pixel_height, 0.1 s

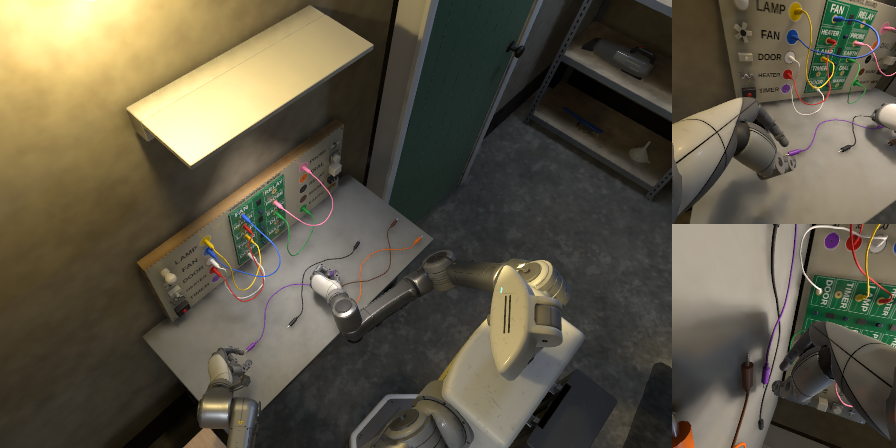R 64 1457 778, 30 50 81, -94 0 35, 9, tips 16 33 134, 16 69 135, 7 47 80, -11 44 72. L -177 1392 468, 48 77 43, 67 0 -75, 8, tips 16 -33 134, 17 -68 135, 7 -47 80, -11 -44 71. Base. Camera 1492, 5 83 55, 100 -6 0

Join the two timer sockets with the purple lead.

R328274016500499500501t500500500i500500500m500500500r500500500 L243357100500500500499t500500500i500500500m500500500r500500501 B500500500
